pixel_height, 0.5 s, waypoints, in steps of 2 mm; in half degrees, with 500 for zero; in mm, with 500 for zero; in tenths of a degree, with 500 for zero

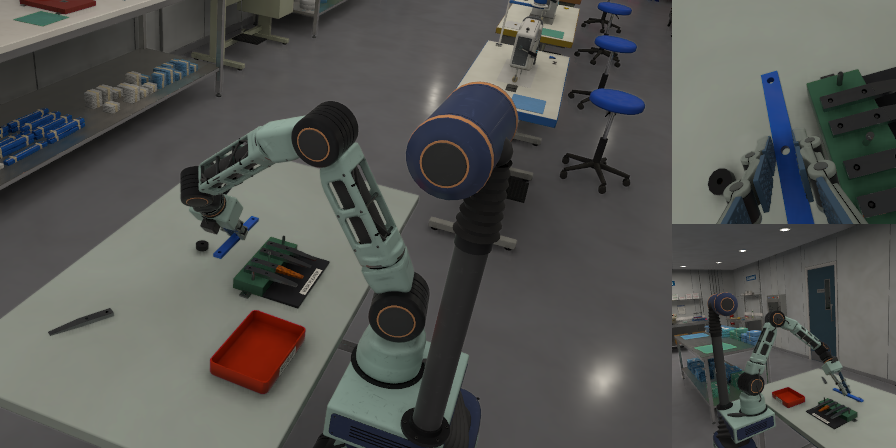R -141 877 1395, 23 74 63, 94 0 -35, 20. Base. Camera 1828, 6 51 86, 99 -12 0

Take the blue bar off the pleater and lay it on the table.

R232251443500499501480 B500500500
